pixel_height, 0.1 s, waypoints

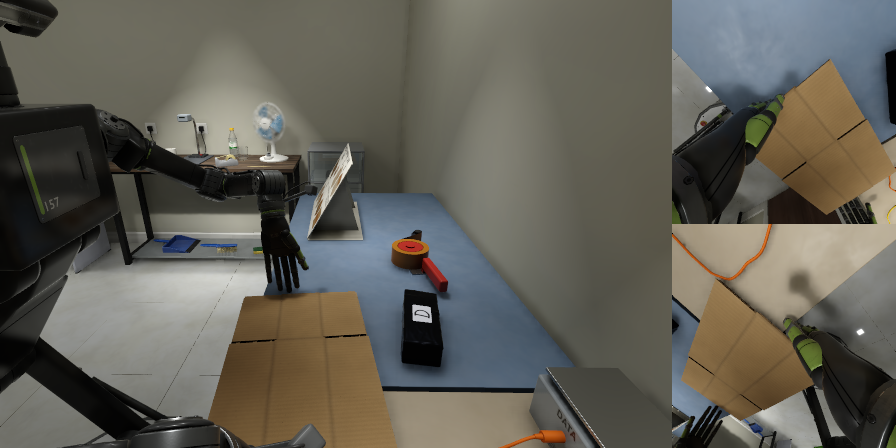R -102 430 346, -4 27 96, 17 95 -26, 28, tips 55 104 75, 27 142 100, 5 153 102, -18 145 98, -40 123 85. L -116 403 716, 13 44 -89, -8 -89 -46, 28, tips 55 -104 74, 26 -141 100, 4 -153 102, -17 -145 98, -40 -124 84. Base. Camera 498, 0 37 93, 100 0 0

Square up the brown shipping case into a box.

R261413068500500500499t500500500i500503496m500500500r500499501l500500500 L285273094500500500501t500501501i501497497m500499499r499500500l500499499 B500501500
